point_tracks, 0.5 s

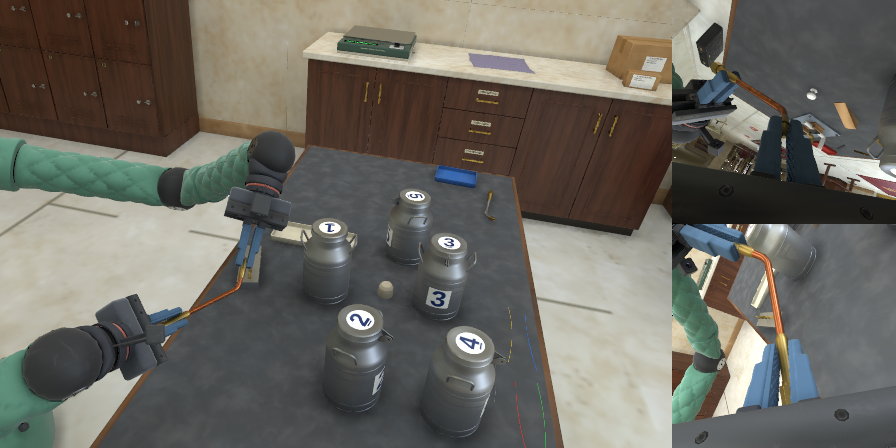R -266 158 810, 38 -9 92, 47 88 -11, 11. L -161 64 866, -19 94 -27, 93 26 24, 7. Base. Camera 1563, 7 -84 -54
0: (117.7, 340.7, 0.699)
1: (170.8, 309.9, 0.812)
2: (178.8, 326.5, 0.808)
10: (260.0, 196.5, 0.898)
11: (251.5, 261.2, 0.869)
12: (236.8, 257.5, 0.862)
base: (0.000, 0.000, 0.000)

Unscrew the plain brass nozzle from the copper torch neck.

0: (117.5, 341.2, 0.699)
1: (172.0, 312.7, 0.810)
2: (177.3, 323.8, 0.808)
10: (260.3, 196.5, 0.898)
11: (255.9, 262.1, 0.871)
12: (232.9, 256.5, 0.861)
